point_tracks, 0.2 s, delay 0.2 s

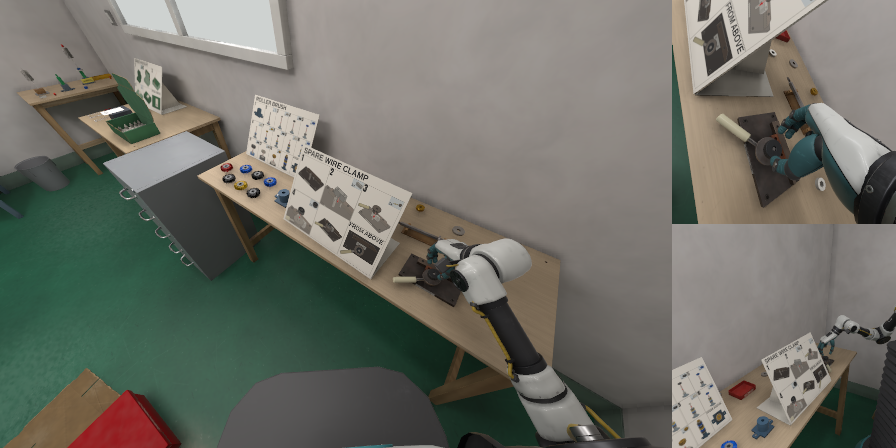R 292 128 647, 0 68 74, -13 -73 67, 38, tips 15 21 124, 23 74 125, 6 74 125, -10 40 66, -21 39 59. Base. Camera 656, 0 -68 -74
0: (452.1, 241.7, 0.559)
1: (440.5, 276.2, 0.628)
2: (431.9, 258.8, 0.667)
3: (0.015, 0.021, 0.124)
4: (0.023, 0.074, 0.125)
5: (0.006, 0.074, 0.125)
6: (-0.010, 0.040, 0.066)
7: (-0.021, 0.039, 0.059)
base: (0.000, 0.000, 0.000)

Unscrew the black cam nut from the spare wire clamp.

0: (452.2, 242.4, 0.561)
1: (440.9, 277.2, 0.629)
2: (431.7, 258.8, 0.670)
3: (0.015, 0.019, 0.124)
4: (0.023, 0.075, 0.125)
5: (0.006, 0.075, 0.125)
